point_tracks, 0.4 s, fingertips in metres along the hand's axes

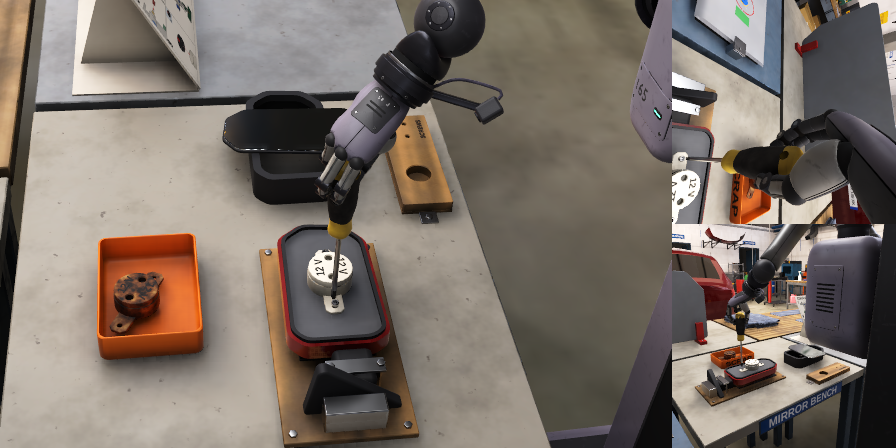R 9 -42 1139, -31 56 77, -60 51 -62, 26, tips 14 18 105, 20 56 106, 5 56 105, -8 36 47. Base. Camera 969, 6 -74 -67
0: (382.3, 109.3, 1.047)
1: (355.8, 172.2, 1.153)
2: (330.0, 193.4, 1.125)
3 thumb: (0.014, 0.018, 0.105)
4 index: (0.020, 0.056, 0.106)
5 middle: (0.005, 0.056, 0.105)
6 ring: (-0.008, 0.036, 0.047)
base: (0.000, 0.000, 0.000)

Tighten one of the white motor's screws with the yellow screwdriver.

0: (381.6, 117.4, 1.052)
1: (352.5, 182.3, 1.154)
2: (334.6, 196.4, 1.136)
3 thumb: (0.017, 0.047, 0.095)
4 index: (0.018, 0.040, 0.100)
5 middle: (0.005, 0.043, 0.100)
